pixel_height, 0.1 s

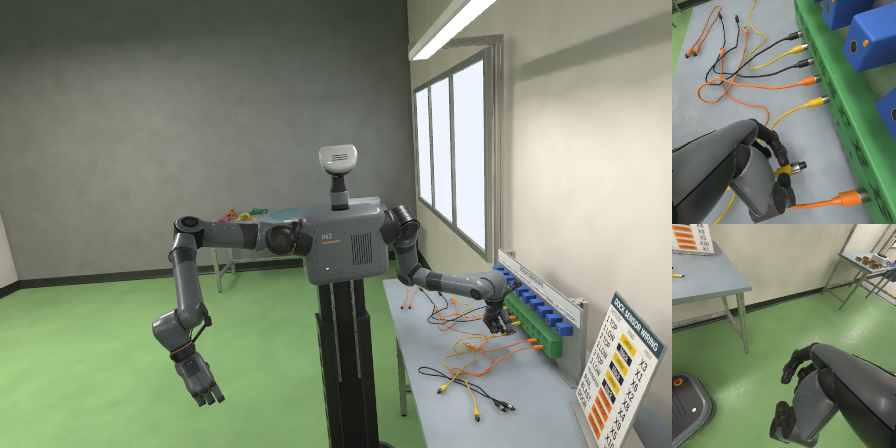R -381 656 993, 10 91 40, 50 31 -81, 12, tips 18 26 107, 26 66 109, 6 44 75, -13 40 67. L 555 773 1396, 33 84 -43, 24 -51 -82, 1, tips 18 -32 108, 25 -55 109, 6 -45 63, -14 -43 56. Base. Camera 849, -2 22 98, 100 9 0

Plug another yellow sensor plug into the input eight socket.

R214393194500500500501t500500500i500500500m500500499r500500501 L514337064509493498499t502489495i499511492m500500500r500501501 B500500500
